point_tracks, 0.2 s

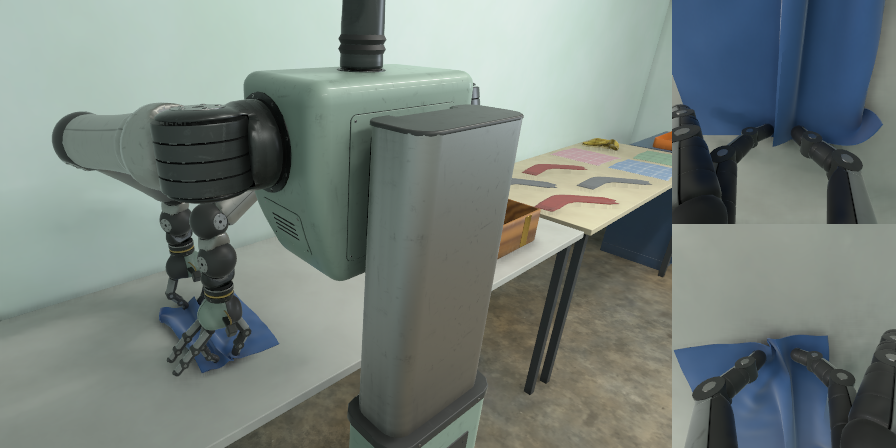R -249 285 988, -5 92 38, -84 17 -52, 27, tips 0 -30 144, 23 103 129, 0 15 146, -23 103 129. L -377 202 1173, 2 91 41, -85 23 -48, 19, tips 0 17 144, 23 -99 132, 0 -19 147, -23 -103 129. Base. Camera 684, 2 -91 -41
0: (218.9, 306.0, 0.943)
1: (232.0, 349.2, 1.001)
2: (211.1, 356.1, 0.976)
3: (0.000, -0.030, 0.144)
4: (0.023, 0.103, 0.129)
5: (0.000, 0.015, 0.146)
6: (-0.023, 0.103, 0.129)
10: (183.1, 260.1, 1.123)
11: (182.9, 302.8, 1.164)
12: (197.8, 298.1, 1.182)
13: (0.000, 0.017, 0.144)
14: (0.023, -0.099, 0.132)
15: (0.000, -0.019, 0.147)
16: (-0.023, -0.103, 0.129)
base: (0.000, 0.000, 0.000)

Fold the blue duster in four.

0: (217.2, 307.6, 0.942)
1: (228.5, 351.5, 0.998)
2: (210.5, 357.3, 0.976)
3: (0.000, -0.026, 0.144)
5: (0.000, 0.011, 0.146)
6: (-0.023, 0.102, 0.130)
10: (181.4, 262.1, 1.122)
11: (183.0, 304.2, 1.165)
12: (195.2, 300.3, 1.180)
13: (0.000, 0.014, 0.145)
14: (0.023, -0.102, 0.129)
15: (0.000, -0.014, 0.147)
16: (-0.023, -0.102, 0.129)
